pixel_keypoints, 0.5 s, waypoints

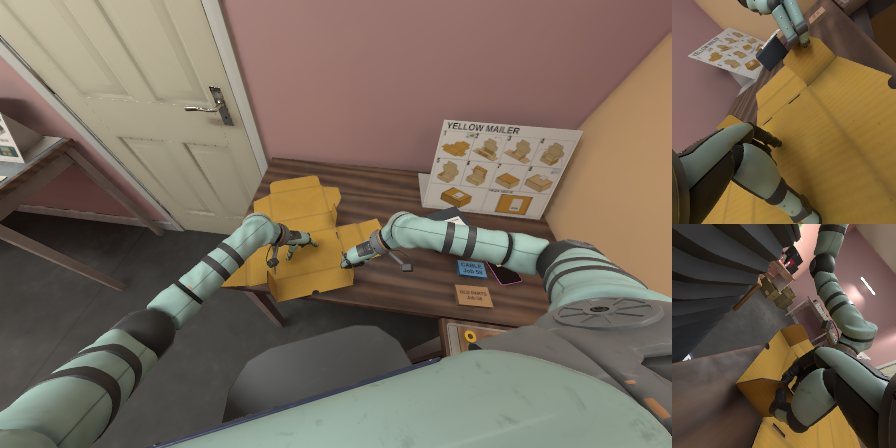R 44 121 644, -16 51 84, -97 8 -23, 0, tips 15 32 90, 17 44 92, 5 36 62. L -107 88 727, -1 58 81, -88 39 -29, 61, tips 12 11 103, 13 -89 104, 5 -37 63. Base. Head -14 52. Camera 1454, 1 -58 -81

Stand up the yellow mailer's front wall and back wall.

R517499561513536538506537538t502516490i502486490m500500495 L462511514456548513475535508t502495502i501504501m500499499 B500500500
